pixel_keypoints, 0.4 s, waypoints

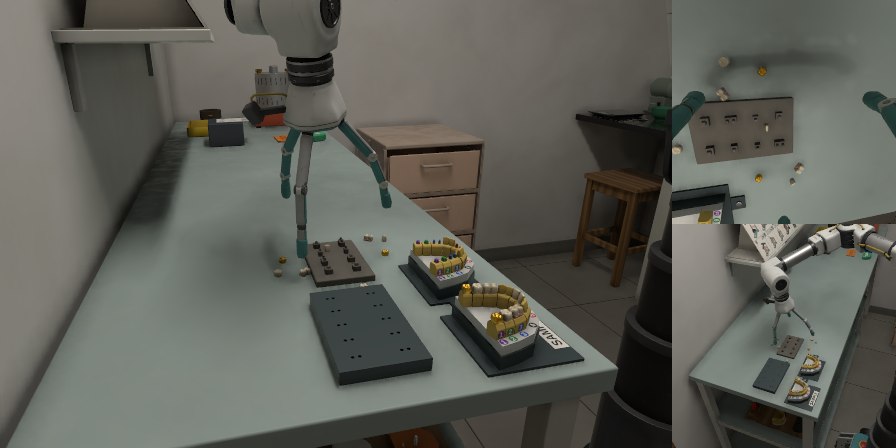R -17 -17 724, 7 84 55, 30 -54 79, 175, tips 0 -97 200, 84 48 200, -84 49 199. Base. Camera 311, -1 -93 -36

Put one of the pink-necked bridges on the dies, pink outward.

R475367473426521499529452438t500500500i500500500m501500500 B500500500
